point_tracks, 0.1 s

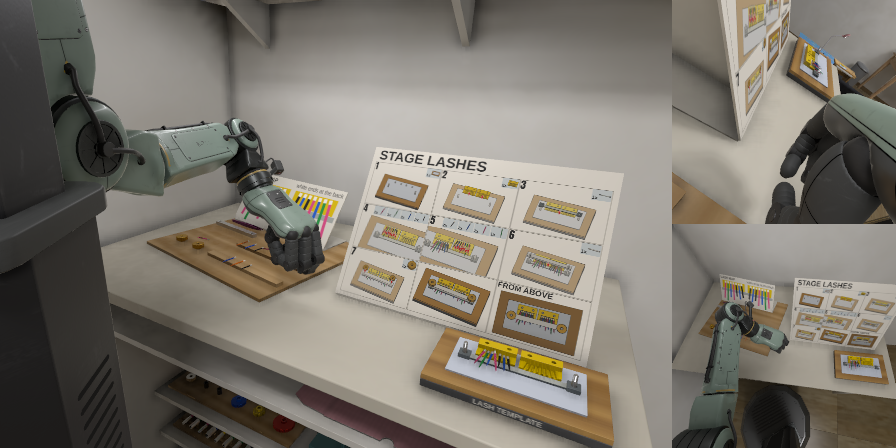R -76 90 774, 0 95 31, 79 19 -58, 0, tips 22 43 129, 24 70 131, 8 52 89, -13 48 80. Base. Camera 384, 3 -95 -32
0: (291.5, 209.4, 0.737)
1: (289.5, 270.7, 0.780)
2: (297.5, 273.5, 0.769)
3: (0.022, 0.043, 0.129)
4: (0.024, 0.070, 0.131)
5: (0.008, 0.052, 0.089)
6: (-0.013, 0.048, 0.080)
base: (0.000, 0.000, 0.000)

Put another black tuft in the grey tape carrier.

0: (268.9, 203.3, 0.770)
1: (267.0, 262.3, 0.813)
2: (274.3, 265.1, 0.801)
4: (0.024, 0.069, 0.130)
5: (0.007, 0.053, 0.089)
6: (-0.013, 0.048, 0.079)
